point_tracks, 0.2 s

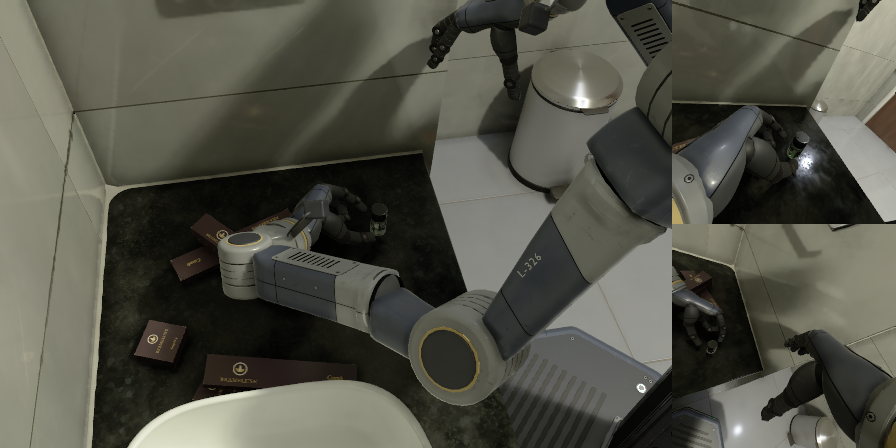R 183 -198 867, 1 61 79, -81 -46 37, 96, tips 15 -12 123, 21 106 124, 4 106 125, -13 107 122, -28 104 102. L 40 -3 974, 78 23 59, 18 81 -55, 23, tips 16 -20 124, 15 -73 125, 7 -43 74, -10 -40 65, -22 -40 58. Camera 799, -1 -61 -79
0: (489.1, -7.2, 0.772)
1: (512.8, 90.2, 0.846)
2: (435.2, 57.3, 0.888)
3: (0.015, -0.012, 0.123)
4: (0.021, 0.106, 0.124)
5: (0.004, 0.106, 0.125)
6: (-0.013, 0.107, 0.122)
7: (-0.028, 0.104, 0.102)
10: (296.8, 200.9, 0.903)
11: (365.1, 232.5, 0.962)
12: (359.2, 209.2, 0.986)
13: (0.016, -0.020, 0.124)
14: (0.015, -0.073, 0.125)
15: (0.007, -0.043, 0.074)
16: (-0.010, -0.040, 0.065)
17: (-0.022, -0.040, 0.058)

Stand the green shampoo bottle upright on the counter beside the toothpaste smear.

0: (489.1, -7.2, 0.772)
1: (512.8, 90.3, 0.846)
2: (435.2, 57.3, 0.888)
10: (274.0, 191.9, 0.877)
11: (345.7, 225.1, 0.936)
12: (340.0, 201.1, 0.960)
13: (0.015, -0.020, 0.124)
14: (0.016, -0.073, 0.125)
15: (0.007, -0.044, 0.074)
16: (-0.010, -0.041, 0.066)
